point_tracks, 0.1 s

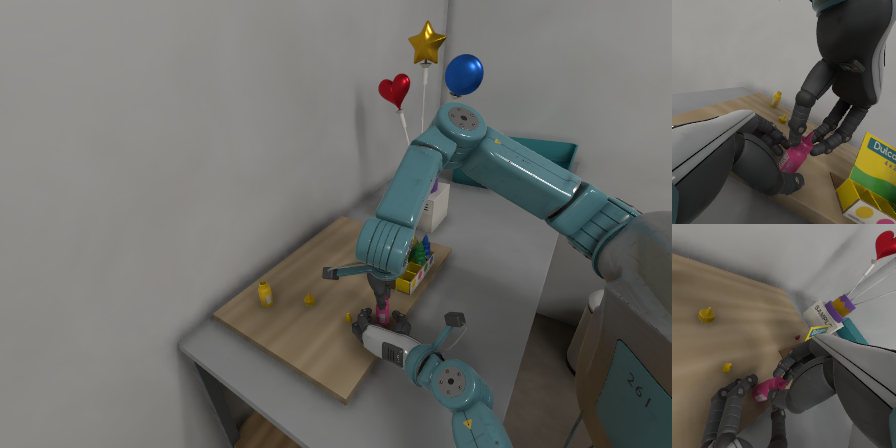R 91 145 659, 11 86 50, 15 -51 85, 16, tips 16 30 124, 24 61 125, 7 61 125. L 92 183 674, 9 -21 97, 99 -2 -10, 40, tips 15 -19 124, 21 -74 125, 4 -74 125. Base. Camera 555, -7 -86 -51
0: (378.5, 246.2, 0.600)
1: (381.1, 303.3, 0.644)
2: (381.7, 290.7, 0.674)
3: (0.016, 0.030, 0.124)
4: (0.024, 0.061, 0.125)
5: (0.007, 0.061, 0.125)
10: (383.9, 348.7, 0.557)
11: (396.2, 314.5, 0.671)
12: (366.1, 314.4, 0.677)
13: (0.015, -0.019, 0.124)
14: (0.021, -0.074, 0.125)
15: (0.004, -0.074, 0.125)
base: (0.000, 0.000, 0.000)

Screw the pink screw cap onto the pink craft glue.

0: (378.4, 245.1, 0.598)
1: (382.2, 299.4, 0.649)
2: (380.6, 292.0, 0.667)
3: (0.016, 0.043, 0.121)
4: (0.023, 0.057, 0.124)
5: (0.006, 0.055, 0.123)
10: (383.8, 348.7, 0.557)
11: (396.2, 314.5, 0.671)
12: (366.0, 314.3, 0.677)
